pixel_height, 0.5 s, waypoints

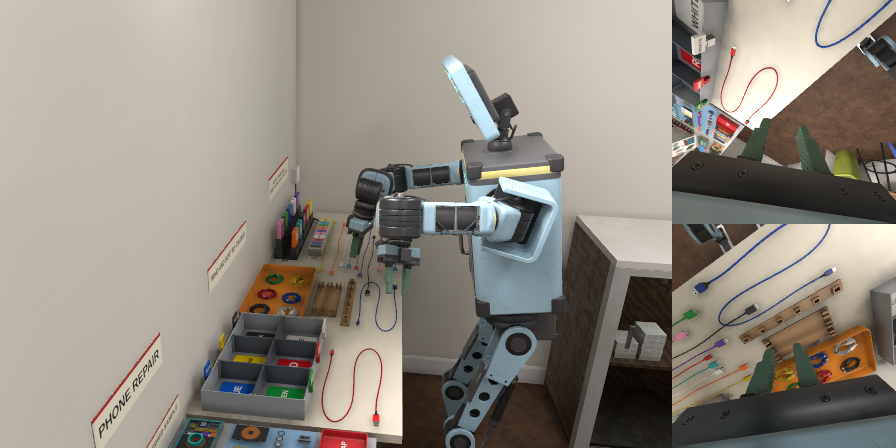R 82 701 1599, -16 99 0, -37 -7 -92, 26. L 189 705 1355, -5 86 -50, 94 22 28, 38. Base. Camera 872, 1 35 93, 100 -3 0

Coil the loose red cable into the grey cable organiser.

R354251171500500500500 L396290167 B495584483
